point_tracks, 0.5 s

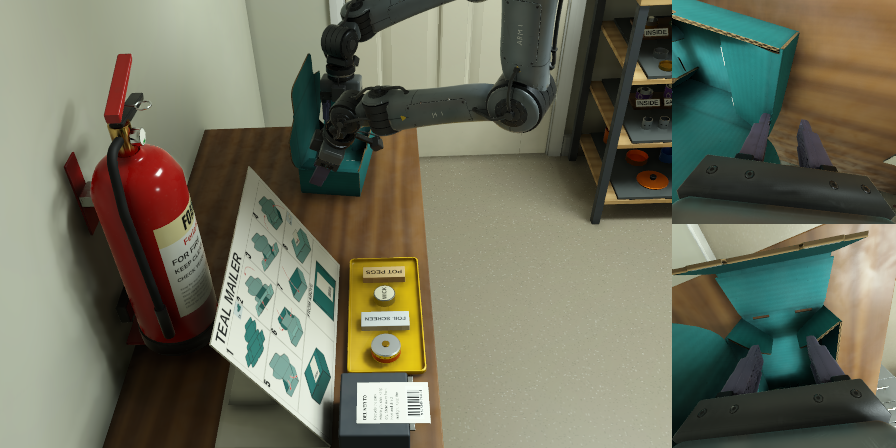R 16 -245 1736, 4 83 55, 98 7 -17, 62. L -38 -117 1585, -32 52 79, -16 79 -59, 40. Base. Camera 1025, -7 -75 -65
0: (340.0, 77.0, 1.669)
1: (325.1, 122.6, 1.742)
2: (358.1, 124.1, 1.729)
10: (335.3, 137.8, 1.490)
11: (315.8, 181.0, 1.567)
12: (320.4, 161.0, 1.602)
base: (0.000, 0.000, 0.000)

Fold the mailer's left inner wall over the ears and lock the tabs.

0: (340.5, 76.3, 1.671)
1: (325.7, 121.9, 1.744)
2: (358.5, 123.3, 1.731)
10: (335.8, 137.2, 1.493)
11: (316.2, 180.4, 1.569)
12: (320.9, 160.3, 1.605)
